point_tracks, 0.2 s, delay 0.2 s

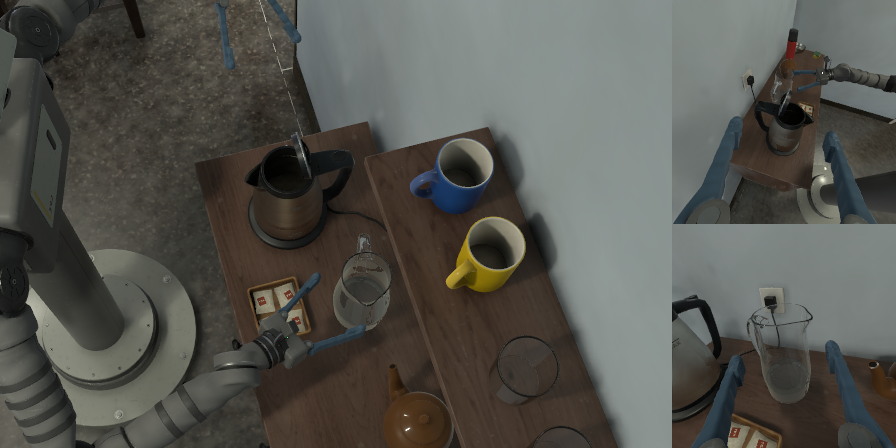R 2 161 1816, 74 -44 51, 64 70 -32, 124. L -141 -334 1759, 35 90 27, -89 40 -21, 124. Camera 1903, 5 -38 -92
0: (289.6, 334.6, 1.755)
1: (313.1, 278.1, 1.839)
2: (359.3, 331.1, 1.793)
10: (238.5, -11.1, 1.727)
11: (227.6, 63.1, 1.744)
12: (295.5, 35.8, 1.775)

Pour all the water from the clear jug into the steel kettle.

0: (274.2, 339.9, 1.814)
1: (306.4, 283.8, 1.880)
2: (343.7, 342.1, 1.837)
10: (238.3, -11.0, 1.727)
11: (227.5, 63.2, 1.744)
12: (295.4, 35.8, 1.775)
